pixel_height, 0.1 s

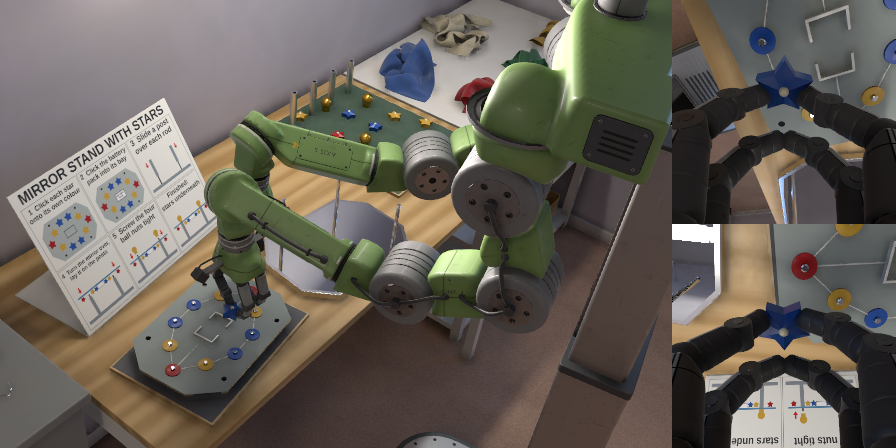R -92 1036 1182, -9 99 6, -52 0 -85, 17, tips 18 -16 146, 18 17 146, -18 6 142, -18 -6 142. L -80 1038 1023, 7 100 7, -65 0 76, 17, tips 18 16 146, 18 -17 147, -18 -5 143, -18 6 143. Base. Camera 1172, 5 64 77, 100 -8 0

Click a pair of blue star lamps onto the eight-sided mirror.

R243241135500500500485t500514494i500479491m500491495r500509495 L242300134500500500485t500486494i500522491m500511495r500489495 B484512515
